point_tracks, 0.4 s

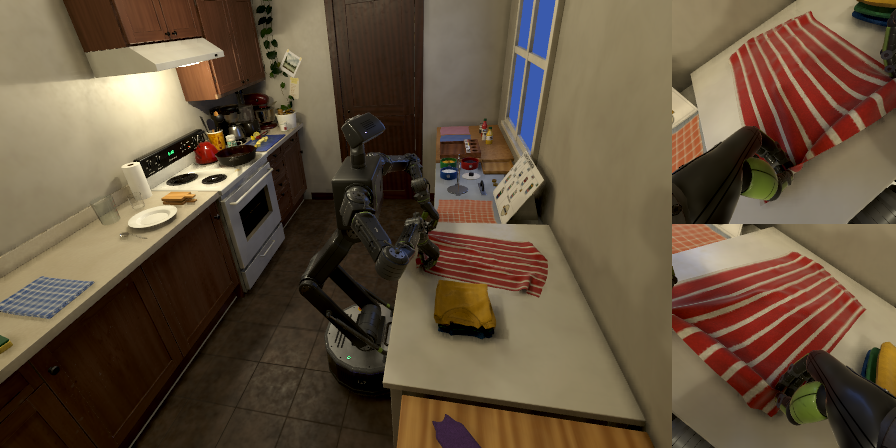R 377 160 1530, -17 71 68, 97 23 1, 0, tips 16 45 122, 21 58 126, 4 54 123, -12 52 121, -28 53 109. L 438 28 1748, -25 87 42, -90 -37 24, 0, tips 15 -43 123, 21 -55 126, 4 -53 125, -13 -48 122, -28 -51 109. Base. Camera 1795, -11 -86 -49
0: (432.9, 241.4, 1.448)
1: (420.6, 259.9, 1.530)
2: (425.1, 260.9, 1.530)
3: (0.016, 0.045, 0.122)
4: (0.021, 0.058, 0.126)
5: (0.004, 0.054, 0.123)
6: (-0.012, 0.052, 0.121)
7: (-0.028, 0.053, 0.109)
10: (433.2, 206.9, 1.698)
11: (422.3, 227.9, 1.751)
12: (426.2, 229.5, 1.746)
13: (0.015, -0.043, 0.123)
14: (0.021, -0.055, 0.126)
15: (0.004, -0.053, 0.125)
16: (-0.013, -0.048, 0.122)
17: (-0.028, -0.051, 0.109)
base: (0.000, 0.000, 0.000)

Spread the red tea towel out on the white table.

0: (433.1, 241.4, 1.448)
1: (420.8, 259.9, 1.530)
2: (425.3, 260.9, 1.530)
3: (0.017, 0.057, 0.116)
4: (0.020, 0.046, 0.121)
5: (0.004, 0.052, 0.123)
10: (433.5, 206.9, 1.697)
11: (422.7, 227.9, 1.750)
12: (426.6, 229.4, 1.745)
13: (0.017, -0.058, 0.117)
14: (0.020, -0.043, 0.121)
15: (0.005, -0.049, 0.123)
17: (-0.027, -0.051, 0.109)
